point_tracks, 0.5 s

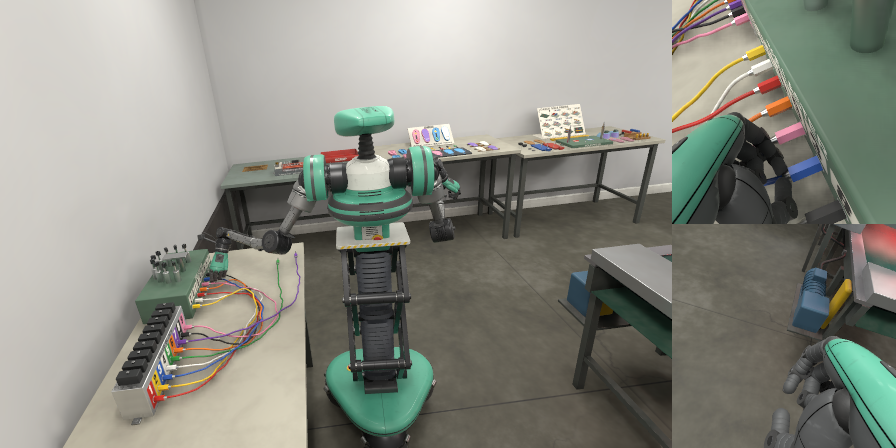R 557 -127 1980, -1 74 68, 100 6 -6, 7, tips 18 31 106, 18 63 108, 6 43 74, -10 40 66, -22 39 60. L -560 259 1820, -26 85 46, -9 -49 86, 0, tips 17 -39 106, 19 -54 108, 6 -45 63, -10 -43 56, -22 -42 51. Base. Camera 1766, -9 -91 -40
0: (452.3, 177.6, 1.898)
1: (444.6, 197.2, 1.980)
2: (450.1, 197.5, 1.979)
3: (0.018, 0.031, 0.106)
4: (0.018, 0.063, 0.108)
5: (0.006, 0.043, 0.074)
6: (-0.010, 0.040, 0.066)
7: (-0.022, 0.039, 0.060)
10: (215.1, 258.4, 1.765)
11: (212.4, 278.4, 1.828)
12: (211.7, 281.1, 1.811)
13: (0.017, -0.039, 0.106)
14: (0.019, -0.054, 0.108)
15: (0.006, -0.045, 0.063)
16: (-0.010, -0.043, 0.056)
17: (-0.022, -0.042, 0.051)
base: (0.000, 0.000, 0.000)

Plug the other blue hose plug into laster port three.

0: (452.4, 177.7, 1.899)
1: (444.6, 197.2, 1.981)
2: (450.2, 197.5, 1.979)
3: (0.018, 0.031, 0.107)
6: (-0.010, 0.040, 0.065)
7: (-0.021, 0.039, 0.060)
10: (215.5, 258.4, 1.765)
11: (212.9, 277.8, 1.833)
12: (211.8, 281.8, 1.807)
13: (0.018, -0.030, 0.106)
14: (0.018, -0.065, 0.107)
15: (0.006, -0.043, 0.074)
16: (-0.010, -0.041, 0.064)
17: (-0.022, -0.040, 0.058)
